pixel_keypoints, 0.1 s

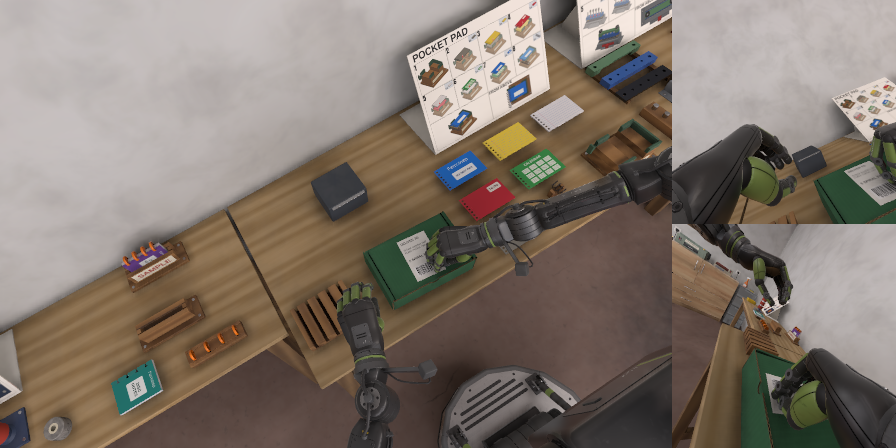R 240 101 1033, -34 54 77, -94 -14 -31, 0, tips 12 43 119, 23 43 123, 4 49 124, -12 51 122, -28 53 110. L 73 151 905, 16 -34 93, 42 87 25, 16, tips 15 -31 124, 21 -62 125, 4 -63 126, -13 -63 122, -27 -65 109. Base. Camera 1070, -15 -45 -88

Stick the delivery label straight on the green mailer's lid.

R625525506602564505594562505t505519491i497491495m500493496r500501500l499500500 L527653501537618502529592500t500500500i500500500m500500500r500500500l500500500 B500500500
